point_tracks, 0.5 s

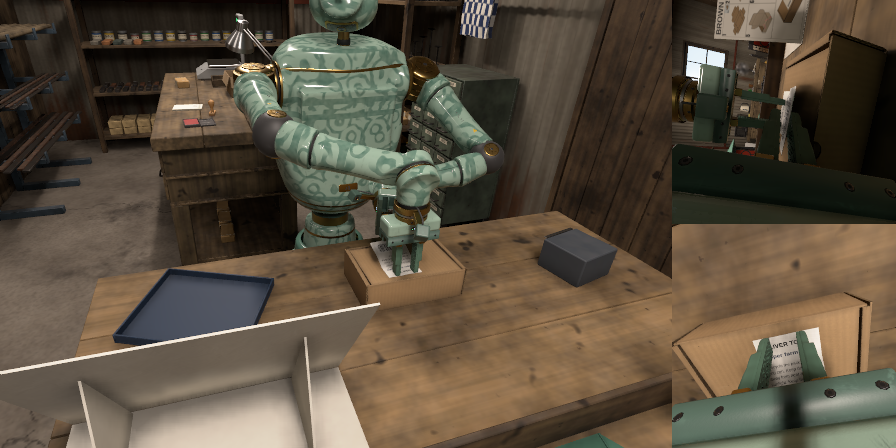R 146 91 878, 0 87 49, -96 14 -26, 30. L 116 34 955, -7 65 -76, -2 76 65, 10. Base. Camera 583, 2 -88 -48
0: (409.7, 215.7, 0.820)
1: (415.4, 264.3, 0.884)
2: (393.7, 268.2, 0.872)
10: (385.3, 205.5, 1.046)
11: (385.5, 242.7, 0.965)
12: (386.8, 232.9, 0.945)
base: (0.000, 0.000, 0.000)

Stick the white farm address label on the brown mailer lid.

0: (409.7, 220.0, 0.824)
1: (414.8, 268.0, 0.889)
2: (393.1, 271.9, 0.876)
10: (385.6, 200.9, 1.060)
11: (386.0, 237.2, 0.979)
12: (387.2, 227.5, 0.959)
